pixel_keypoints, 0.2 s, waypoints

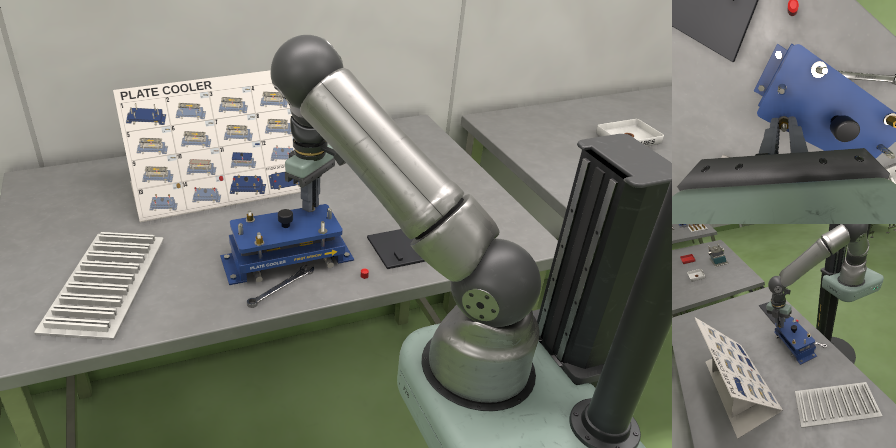R -54 -44 1380, -2 82 57, -58 46 -68, 13. Camera 856, 2 -82 -57

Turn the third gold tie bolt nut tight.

R474393500476465497471470503
